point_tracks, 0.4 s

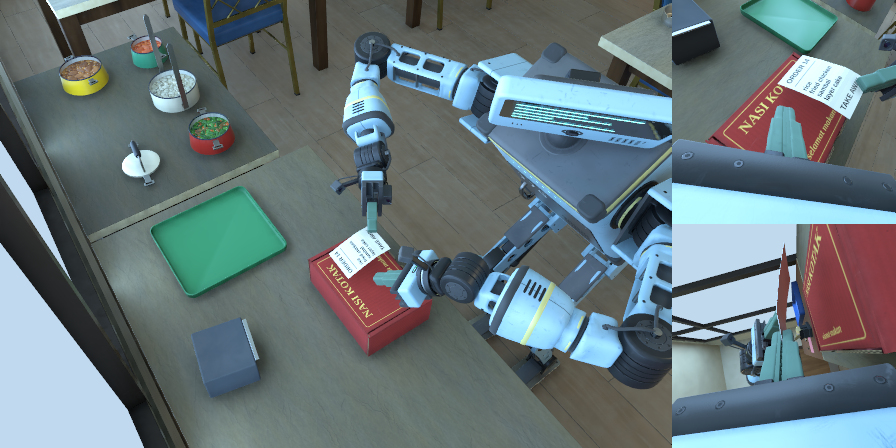R 80 10 1309, -3 81 -58, 3 58 81, 0. L 92 113 1219, -67 8 74, 51 -67 53, 0. Base. Camera 1175, -2 -63 -78
0: (371.1, 185.3, 1.379)
1: (371.4, 224.9, 1.301)
2: (371.2, 230.2, 1.318)
10: (425.6, 277.1, 1.130)
11: (382.3, 274.3, 1.224)
12: (377.7, 281.4, 1.213)
base: (0.000, 0.000, 0.000)

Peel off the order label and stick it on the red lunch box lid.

0: (373.3, 192.6, 1.401)
1: (373.6, 233.3, 1.327)
2: (373.9, 238.0, 1.344)
10: (414.3, 269.2, 1.149)
11: (372.5, 267.0, 1.243)
12: (367.9, 274.0, 1.233)
base: (0.000, 0.000, 0.001)
